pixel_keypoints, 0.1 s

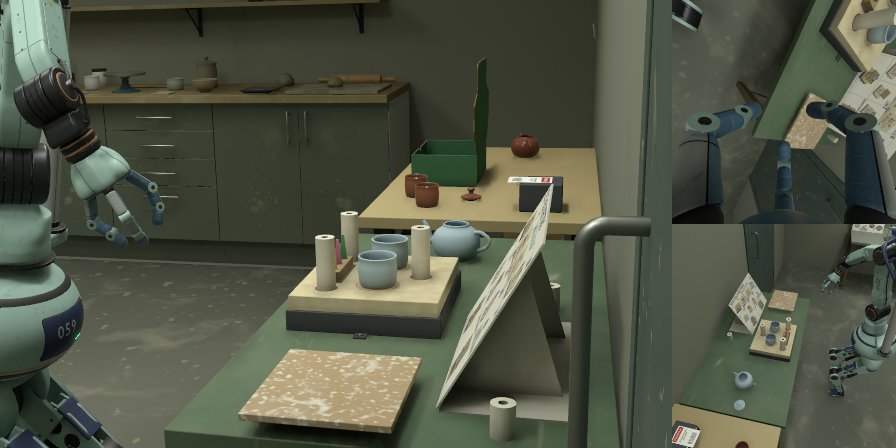R -316 12 1491, 48 81 34, 86 -36 -37, 59, tips 0 -37 146, 32 19 146, -33 19 146. Base. Camera 1362, -3 -97 -24

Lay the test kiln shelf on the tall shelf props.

R263418500285524501325496500t500500500i500500500m500500500 B497494500
